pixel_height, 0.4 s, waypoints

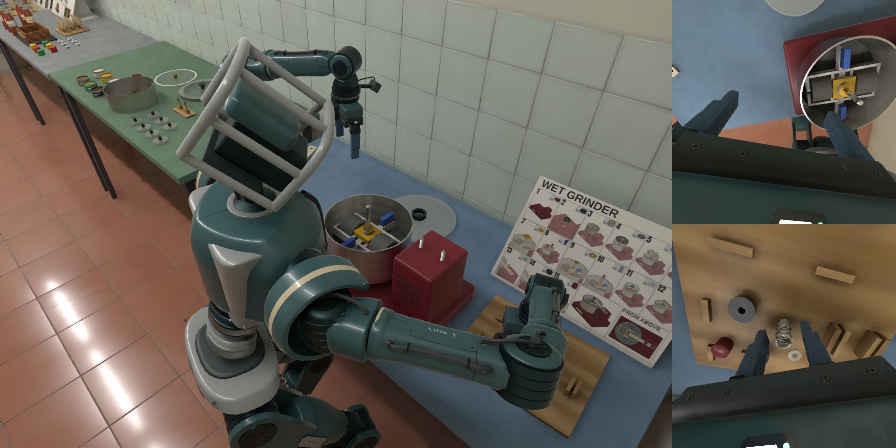R 393 912 603, -1 100 0, 96 1 -28, 41. L 7 599 1031, -1 100 0, 31 0 -95, 110. Base. Camera 952, -2 65 76, 100 4 0

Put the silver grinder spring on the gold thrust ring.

R520350040500500500460 L346141353 B500500500
